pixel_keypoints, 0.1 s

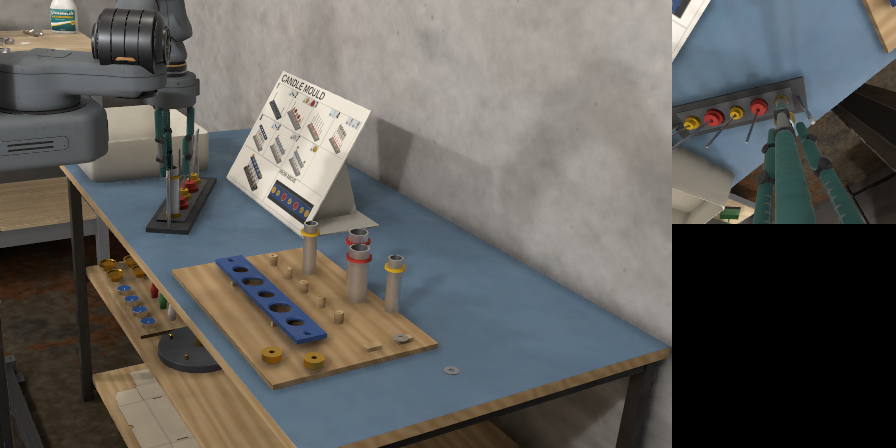R -345 -120 1806, -6 92 38, 47 36 -81, 39. Base. Camera 693, 5 -93 -37

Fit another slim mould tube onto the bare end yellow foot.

R336324498 B500500500
